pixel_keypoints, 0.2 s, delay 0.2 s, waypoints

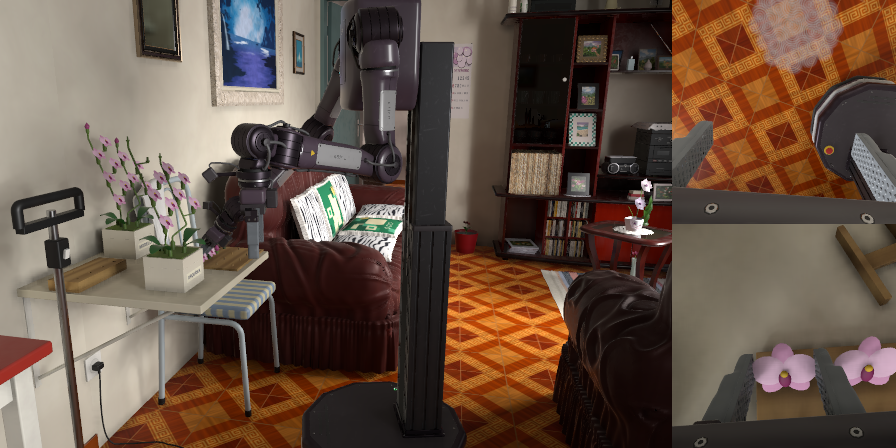R -443 100 1749, -63 71 31, 21 -23 95, 46. L -163 41 1084, 0 97 23, -6 -23 97, 110. Base. Camera 542, 0 -97 -23

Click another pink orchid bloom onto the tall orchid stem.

R386505500362547503369541497 L418442500422516500417542500 B499500500
